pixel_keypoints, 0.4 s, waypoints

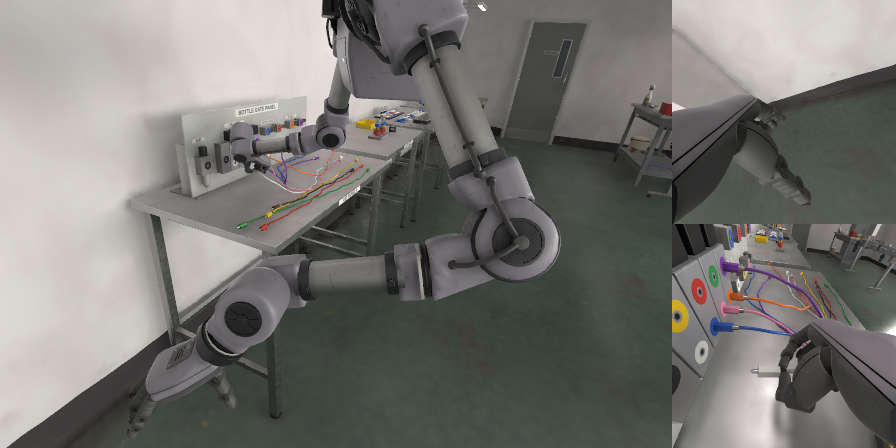R -328 -205 1398, -38 66 64, 73 -21 65, 0, tips 14 36 108, 21 52 111, 5 45 63, -12 43 56, -28 41 51. L -216 264 519, -6 89 45, 100 2 8, 96, tips 15 12 123, 26 -105 124, 5 -106 125, -16 -106 122, -40 -102 103. Base. Camera 542, 5 -89 -45

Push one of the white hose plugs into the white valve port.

R422383527413419526416418526t503513494i499487491m500499501r500500500l500500500 L343674500394763499314765499
